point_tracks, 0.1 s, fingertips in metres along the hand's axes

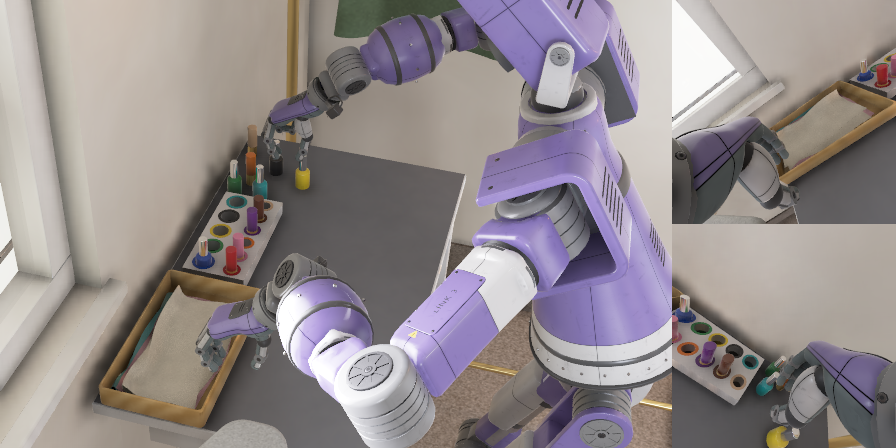R -93 -137 2008, -5 77 64, -97 -20 16, 28, tips 15 25 124, 24 68 125, 7 69 126, -10 41 66. L -149 203 1584, -5 77 64, 97 20 -16, 42, tips 15 -18 124, 21 -75 125, 4 -75 125, -12 -76 122. Base. Camera 1281, 4 -78 -63
0: (288.4, 99.1, 1.932)
1: (299.0, 154.1, 2.005)
2: (275.0, 149.3, 2.012)
3 thumb: (0.015, 0.025, 0.124)
4 index: (0.024, 0.068, 0.125)
5 middle: (0.007, 0.069, 0.126)
6 ring: (-0.010, 0.041, 0.066)
10: (235.8, 299.5, 1.507)
11: (256.2, 361.0, 1.579)
12: (217.6, 352.2, 1.589)
13 thumb: (0.015, -0.018, 0.124)
14 index: (0.021, -0.075, 0.125)
15 middle: (0.004, -0.075, 0.125)
16 ring: (-0.012, -0.076, 0.122)
base: (0.000, 0.000, 0.000)

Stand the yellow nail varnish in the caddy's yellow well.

0: (299.1, 91.0, 1.959)
1: (309.4, 145.7, 2.031)
2: (285.6, 141.2, 2.039)
10: (235.7, 299.6, 1.507)
11: (256.2, 361.2, 1.579)
12: (217.5, 352.4, 1.589)
13 thumb: (0.015, -0.018, 0.125)
14 index: (0.021, -0.075, 0.126)
16 ring: (-0.012, -0.075, 0.122)
